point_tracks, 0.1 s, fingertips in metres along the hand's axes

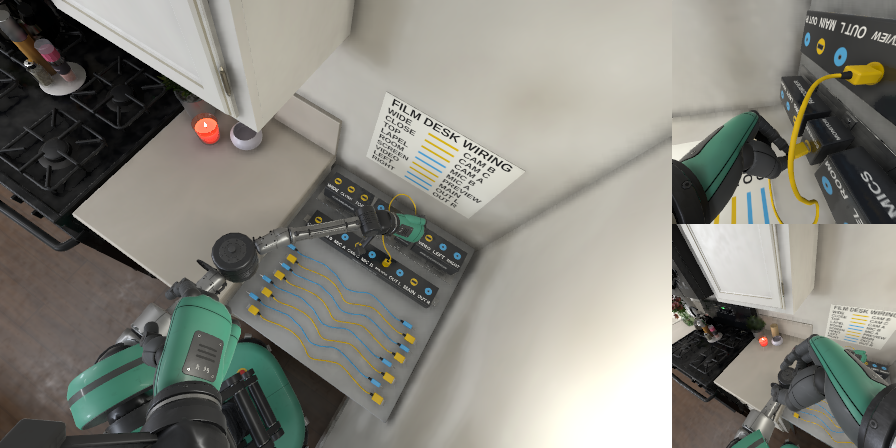R -205 104 402, -67 -1 74, 40 -84 36, 16, tips 15 25 124, 15 68 125, 6 44 74, -10 40 66, -21 39 59. L 233 -4 1012, 37 -33 87, -83 -54 14, 0, tips 13 -37 124, 16 -53 126, 6 -44 63, -10 -41 57, -22 -41 52. Base. Camera 1028, 8 -35 -93
0: (200.6, 336.3, 0.313)
1: (153.3, 324.8, 0.396)
2: (170.9, 296.5, 0.408)
3 thumb: (0.015, 0.025, 0.124)
4 index: (0.015, 0.068, 0.125)
5 middle: (0.006, 0.044, 0.074)
6 ring: (-0.010, 0.040, 0.066)
7 little: (-0.021, 0.039, 0.059)
10: (405.4, 236.5, 0.908)
11: (409.9, 219.9, 1.014)
12: (415.7, 223.5, 1.011)
13 thumb: (0.013, -0.037, 0.124)
14 index: (0.016, -0.053, 0.126)
15 middle: (0.006, -0.044, 0.063)
16 ring: (-0.010, -0.041, 0.057)
17 little: (-0.022, -0.041, 0.052)
base: (0.000, 0.000, 0.000)

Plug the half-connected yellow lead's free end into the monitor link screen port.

0: (203.2, 332.8, 0.315)
1: (155.4, 322.4, 0.397)
2: (173.1, 294.0, 0.410)
3 thumb: (0.014, 0.024, 0.125)
10: (403.2, 237.4, 0.925)
11: (407.2, 221.2, 1.031)
12: (412.9, 224.7, 1.029)
13 thumb: (0.016, -0.053, 0.119)
14 index: (0.019, -0.036, 0.119)
15 middle: (0.006, -0.045, 0.062)
16 ring: (-0.010, -0.042, 0.056)
17 little: (-0.022, -0.042, 0.051)
